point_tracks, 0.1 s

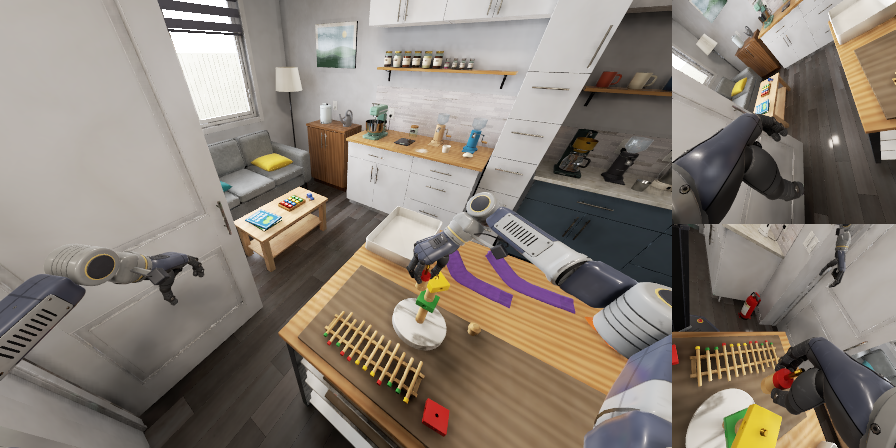R 251 149 638, 0 79 61, -99 9 -13, 22, tips 15 27 124, 25 65 126, 7 64 125, -10 42 56, -22 42 51. L -400 165 598, -3 78 62, -20 61 -77, 74, tips 15 -2 124, 24 -91 125, 7 -91 126, -10 -40 66, -21 -39 60. Base. Head 0 37. Camera 1706, 0 -79 -61
0: (434.8, 244.5, 0.564)
1: (430.1, 274.4, 0.640)
2: (416.2, 276.2, 0.635)
3: (0.015, 0.027, 0.124)
4: (0.025, 0.065, 0.126)
5: (0.007, 0.064, 0.125)
6: (-0.010, 0.042, 0.056)
7: (-0.022, 0.042, 0.051)
10: (165.3, 253.3, 0.523)
11: (171.8, 300.0, 0.562)
12: (197.2, 271.0, 0.634)
13: (0.015, -0.002, 0.124)
14: (0.024, -0.091, 0.125)
15: (0.007, -0.091, 0.126)
16: (-0.010, -0.040, 0.066)
17: (-0.021, -0.039, 0.060)
base: (0.000, 0.000, 0.000)
head: (0.001, 0.650)

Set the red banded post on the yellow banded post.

0: (450.2, 231.7, 0.564)
1: (441.2, 263.4, 0.640)
2: (432.3, 264.7, 0.636)
3: (0.018, 0.042, 0.120)
4: (0.023, 0.055, 0.123)
5: (0.006, 0.059, 0.123)
6: (-0.011, 0.042, 0.056)
7: (-0.021, 0.042, 0.051)
10: (165.2, 253.3, 0.524)
11: (171.7, 299.9, 0.562)
12: (197.0, 271.1, 0.634)
14: (0.024, -0.092, 0.125)
17: (-0.022, -0.039, 0.059)
head: (0.002, 0.650)
